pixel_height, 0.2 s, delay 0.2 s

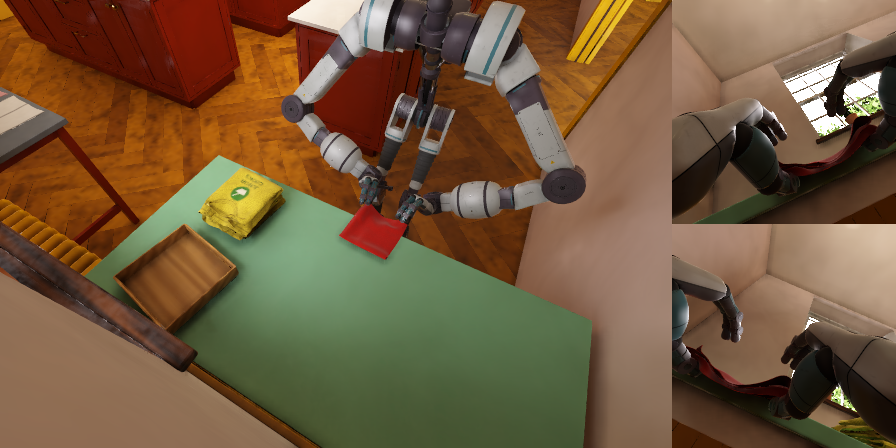R 135 940 743, -26 14 -96, -4 -99 -13, 65, tips 21 16 153, 30 102 154, 6 101 154. L 256 941 676, -67 14 -72, 10 99 11, 65, tips 22 -15 153, 29 -101 155, 6 -101 155. Base. Camera 974, 2 82 58, 100 -2 0

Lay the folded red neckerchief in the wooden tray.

R365206029501500500488t500505500i500492500m500492500 L399221028500500499487t500494500i500508500m500508500 B500500500
